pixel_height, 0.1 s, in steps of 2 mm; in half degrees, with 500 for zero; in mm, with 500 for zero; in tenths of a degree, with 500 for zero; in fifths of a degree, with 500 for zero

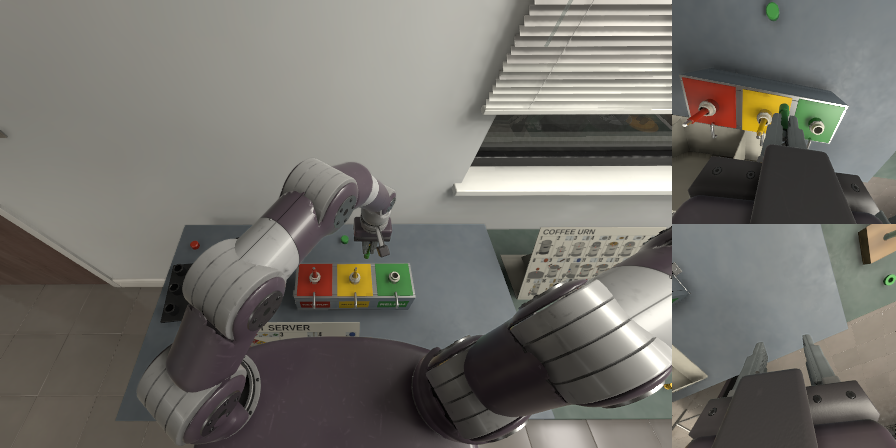R 436 750 163, 1 100 1, 96 0 -28, 52. L 93 730 426, -1 100 0, 100 1 0, 10. Base. Head 0 55. Camera 1734, 0 82 57, 100 0 0

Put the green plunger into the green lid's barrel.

R515345492 L384254505500500499497 B500500500 E501500
